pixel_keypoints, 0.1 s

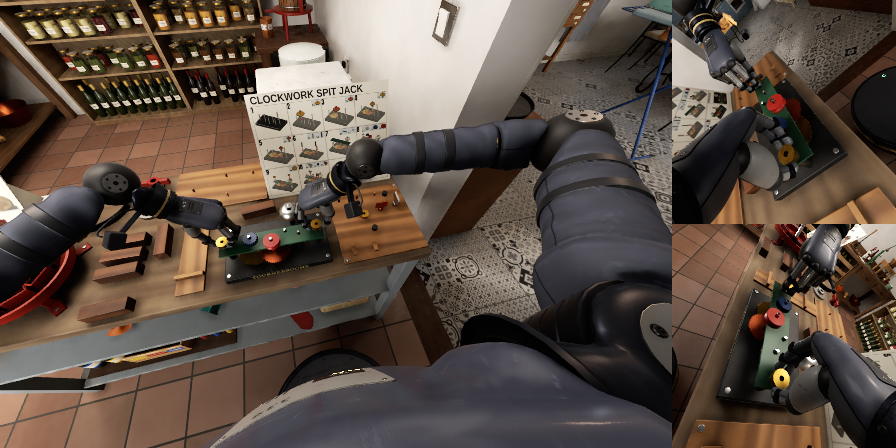R -50 -1 588, 1 57 82, -100 -4 4, 22, tips 14 28 124, 24 64 125, 6 65 125, -10 42 56, -22 42 51. L -274 42 559, 1 57 82, -99 13 -8, 21, tips 16 -28 124, 24 -65 125, 6 -65 124, -10 -42 57, -22 -41 51. Base. Camera 1403, 0 -58 -82

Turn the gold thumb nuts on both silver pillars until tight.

R475449502485500498474495505t503511497i499495499m500495498r500501499l501499501 L362479500381523504391526494t499485496i499506499m500506498r500499499l500500500 B500500500
